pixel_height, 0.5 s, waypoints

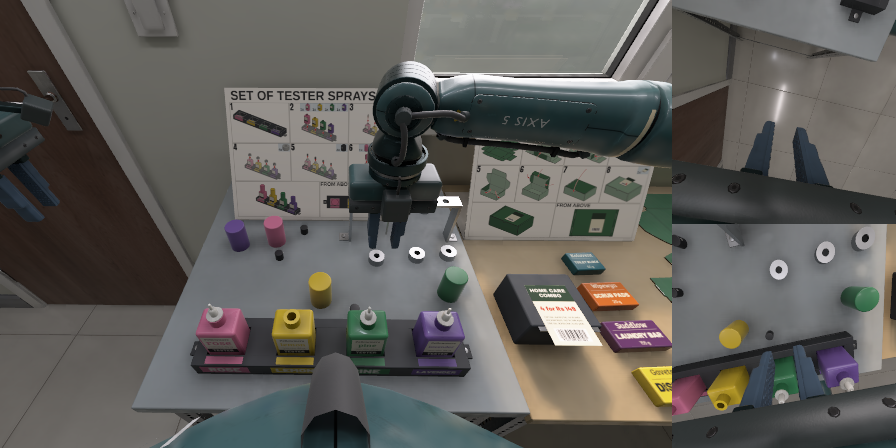R 73 330 303, 1 100 -1, 100 -1 0, 23. L -429 278 321, 1 100 1, 0 1 -100, 23. Base. Head 0 45. Camera 506, 0 70 71, 100 0 0

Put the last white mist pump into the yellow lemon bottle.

R396172182500500500500 L037205228 B500500500
